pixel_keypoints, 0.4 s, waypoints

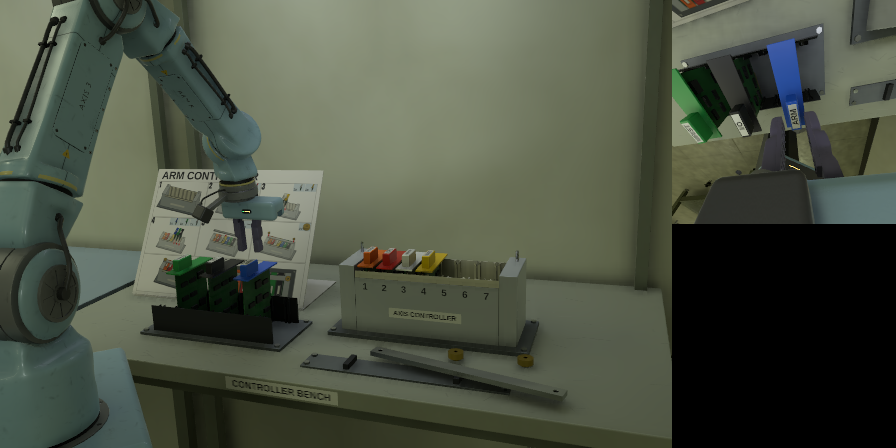R -165 36 1235, 8 95 31, 93 5 -37, 21. Camera 482, -5 -97 -23

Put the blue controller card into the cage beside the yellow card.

R404466507
